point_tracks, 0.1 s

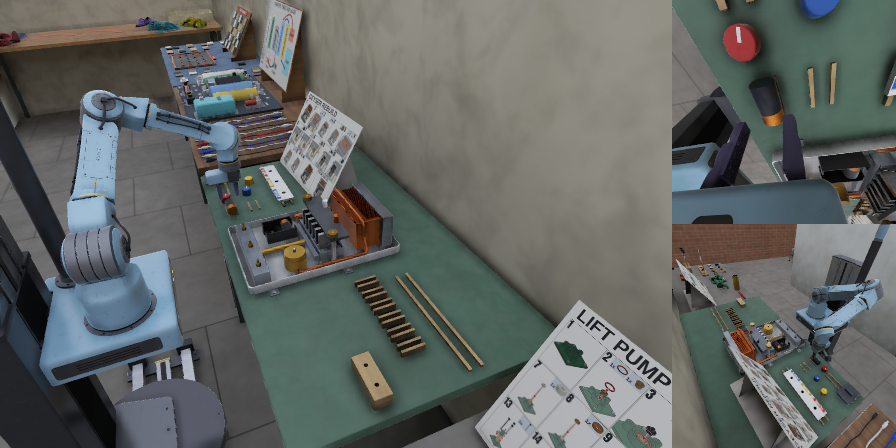R -333 -104 1407, 3 82 57, 92 -24 30, 40. Base. Camera 772, -3 -82 -57
0: (227.5, 158.2, 1.339)
1: (224.8, 193.3, 1.398)
2: (242.9, 189.3, 1.416)
base: (0.000, 0.000, 0.000)

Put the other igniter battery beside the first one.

0: (227.7, 159.1, 1.340)
1: (225.0, 194.1, 1.399)
2: (243.0, 190.1, 1.417)
